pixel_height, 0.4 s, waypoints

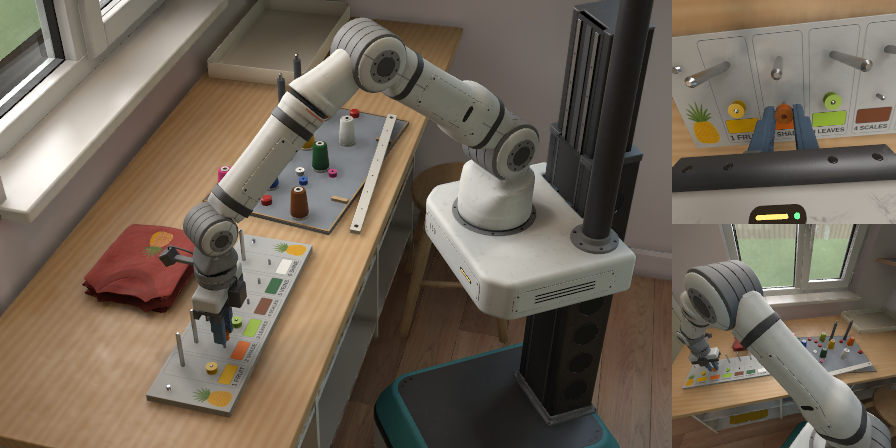R -220 1122 1200, -1 100 1, 28 -1 96, 19. Base. Camera 1176, -1 60 80, 100 2 0

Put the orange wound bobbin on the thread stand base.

R222334045498500499496
